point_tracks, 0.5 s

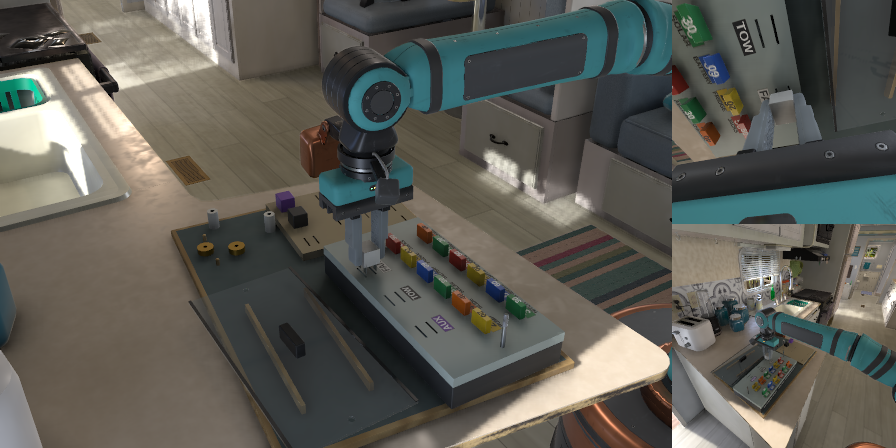R 40 36 947, 3 86 51, -88 26 -39, 23. Camera 608, -3 -86 -51
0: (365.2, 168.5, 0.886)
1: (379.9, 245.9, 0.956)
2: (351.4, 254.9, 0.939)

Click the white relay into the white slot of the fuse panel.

0: (365.2, 184.0, 0.897)
1: (372.3, 261.7, 0.962)
2: (359.1, 266.0, 0.954)
